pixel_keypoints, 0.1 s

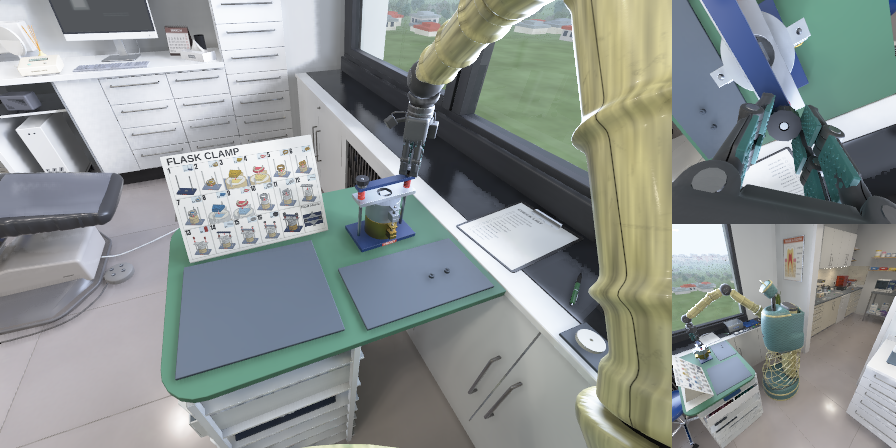R 209 -163 855, 0 76 65, 35 -61 71, 32. Base. Head -5 40. Camera 653, 0 -76 -64

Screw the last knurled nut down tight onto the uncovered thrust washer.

R580350501572418504573407497 B500500500 E499500
